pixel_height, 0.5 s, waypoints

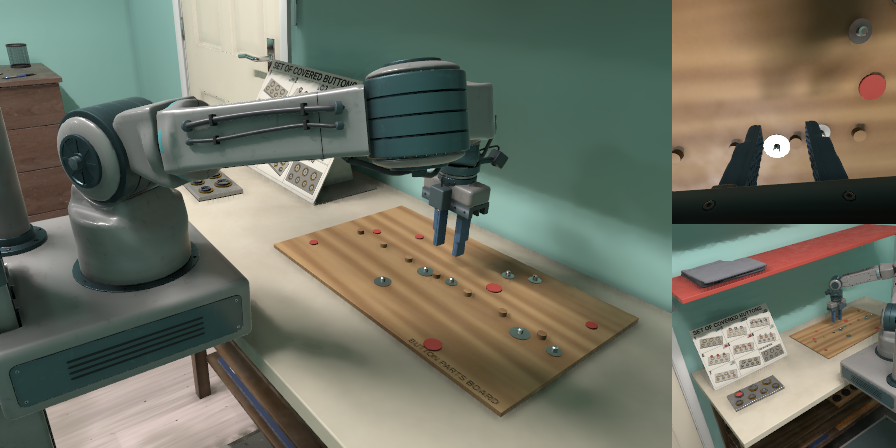R 205 423 827, 0 100 0, 55 0 -83, 36. Base. Camera 484, 1 43 90, 100 -2 0

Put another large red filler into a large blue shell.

R494269043499512499500 B500500500
